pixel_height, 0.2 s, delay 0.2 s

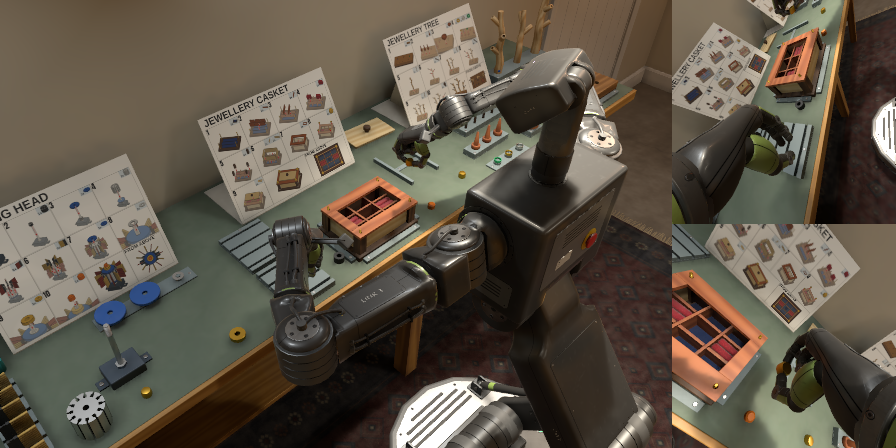R 187 990 1344, -1 100 1, -78 -1 63, 8, tips 18 30 106, 18 61 109, 6 45 63, -10 41 57, -22 41 51. L -61 1000 972, 1 100 0, -13 0 -99, 13, tips 15 -33 124, 23 -61 125, 6 -61 126, -9 -40 66, -21 -39 59. Base. Camera 1125, -1 67 75, 100 1 0

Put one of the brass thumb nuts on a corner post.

R399162138500466500492t499504498i502491495m500500500r500501500l500500500 L312266125t500501500i501499501m500500500r500500500l500500500 B500500500
